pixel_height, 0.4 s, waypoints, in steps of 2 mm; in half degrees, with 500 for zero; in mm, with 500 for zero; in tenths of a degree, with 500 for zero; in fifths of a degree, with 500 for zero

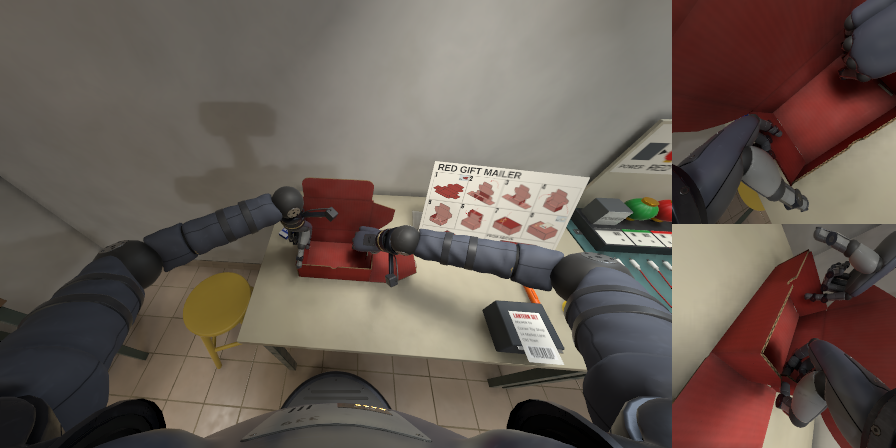R 101 627 423, 19 87 45, -97 8 25, 0, tips 15 36 106, 20 50 106, 6 45 60, -10 43 56, -22 42 51. L -99 584 373, -6 89 -46, -10 -46 -88, 67, tips 15 12 123, 14 -99 125, 6 -41 71, -9 -40 66, -21 -39 60. Base. Head 0 50. Camera 1443, 0 76 64, 100 0 0

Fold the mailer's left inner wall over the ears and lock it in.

R366247405500500499500t505520488i503484488m500499503r500499500l501499500 L301258418496502508504t500500500i498500500m500494506r500500500l500500499 B500500500 E500500
